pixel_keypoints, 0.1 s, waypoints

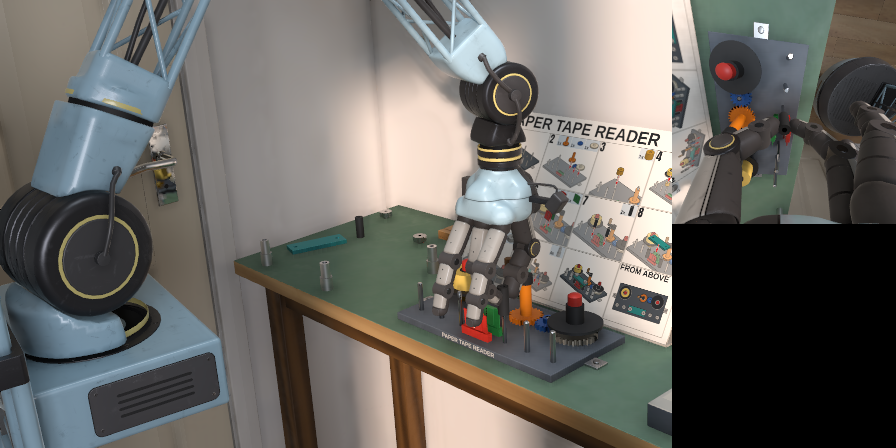R 234 89 1314, 7 95 29, -75 24 -61, 10, tips 0 -17 175, 30 95 176, 0 16 177, -30 95 176. Base. Camera 621, -9 -94 -32

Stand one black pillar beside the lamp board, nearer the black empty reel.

R663499507670616505661623509t500508497i500502500m500488495r500500500 B500500500
